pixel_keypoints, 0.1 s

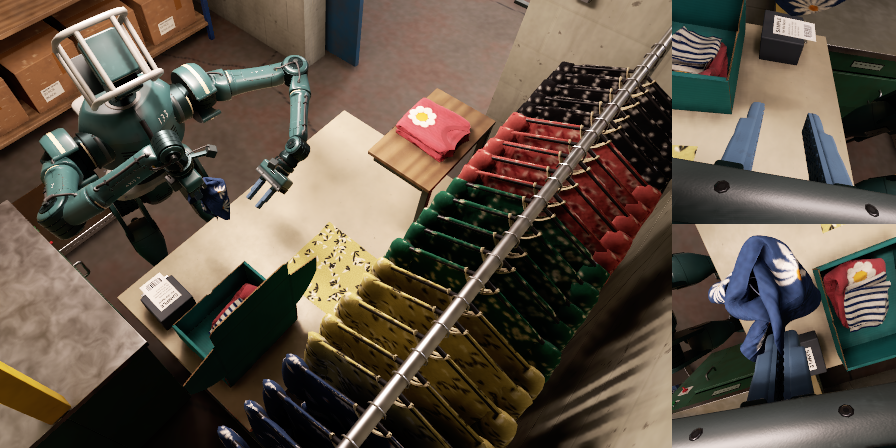R -369 -80 1308, 7 46 89, 67 64 -38, 3. L -252 -74 1538, -65 75 12, -67 -64 39, 35. Base. Camera 1501, 3 -54 -84

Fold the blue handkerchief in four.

R346416500358449501364459499 L443419500413455500424471500 B500501500
